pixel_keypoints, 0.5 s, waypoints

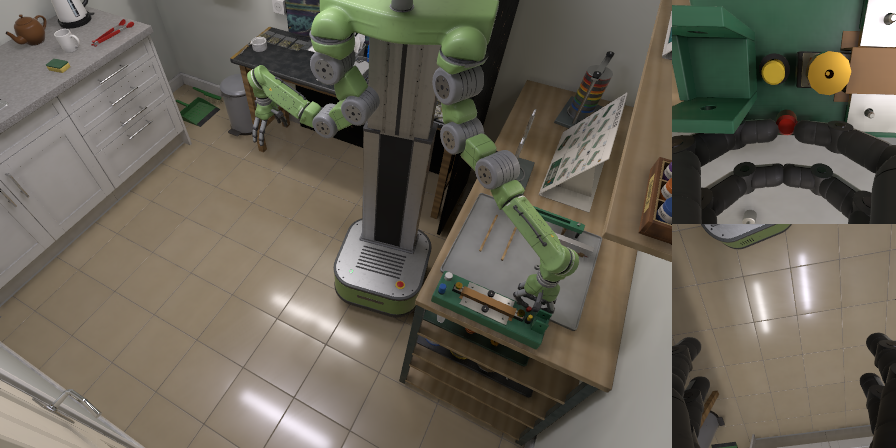R -273 -385 1838, 4 62 78, -61 64 -47, 126, tips 18 -74 147, 18 74 147, -18 74 147, -18 -74 147. L 620 256 1403, 4 63 78, -86 -37 34, 10, tips 18 14 129, 18 -12 130, -18 -6 128, -18 6 128. Base. Camera 1341, -4 -62 -79

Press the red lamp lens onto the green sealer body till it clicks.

R429325500446347500422375500r500500500 L702592511687618510693623512t500494499i500507498m500502499r500498499 B500500500
